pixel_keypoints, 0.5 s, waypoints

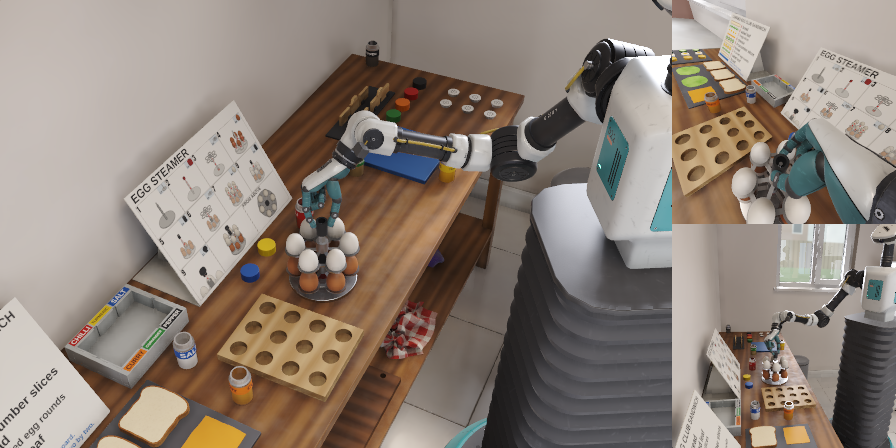R -32 -6 1639, 4 96 27, -100 5 -4, 12, tips 15 27 124, 15 64 126, 6 44 66, -10 42 58, -21 41 53. Base. Camera 1268, -1 -74 -67

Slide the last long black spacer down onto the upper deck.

R483427509490506510480507510t500505499i501494499m500500499r500500500l500500500 B500500500
